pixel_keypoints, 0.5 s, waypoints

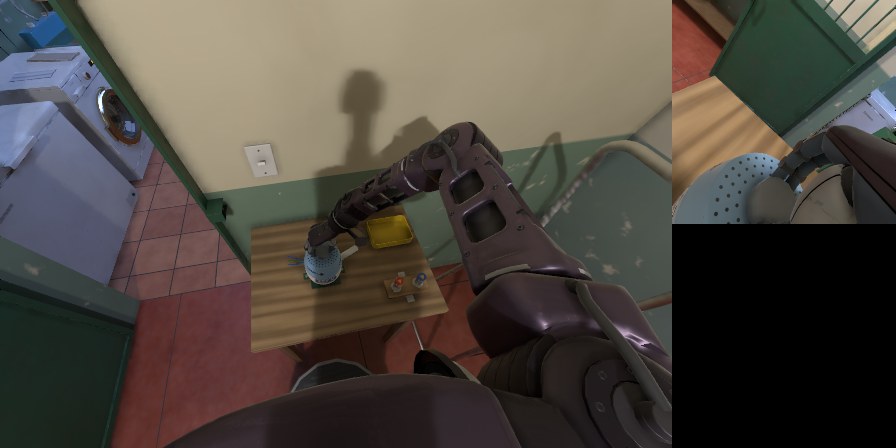R -42 79 715, -1 56 83, -98 17 -12, 32, tips 14 16 104, 20 60 105, 5 60 105, -9 35 47, -18 35 43. Base. Head -13 56. Camera 797, 0 -57 -82

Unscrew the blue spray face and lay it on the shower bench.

R482504500487531509482546490t501524493i499489497m500488496r501499501l500500500 B500500500 E501500
